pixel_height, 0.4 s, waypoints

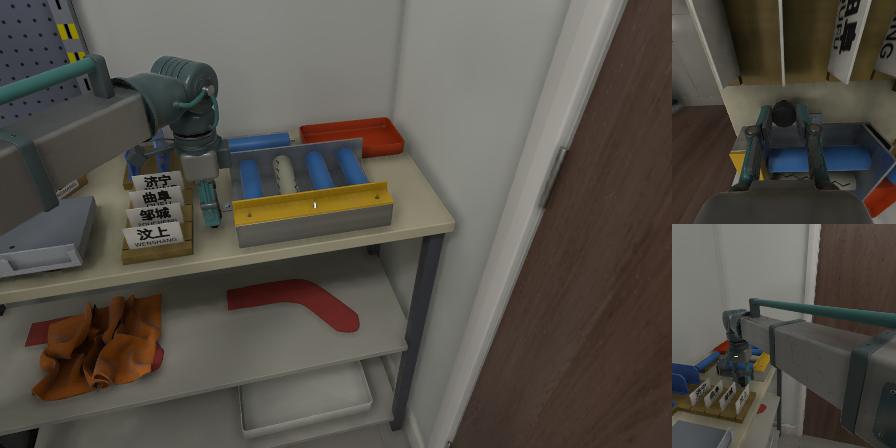R -211 491 613, 0 100 0, -24 0 97, 30. Base. Camera 522, 1 65 76, 100 -1 0

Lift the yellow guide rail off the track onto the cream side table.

R211209030500500500515 B500500500
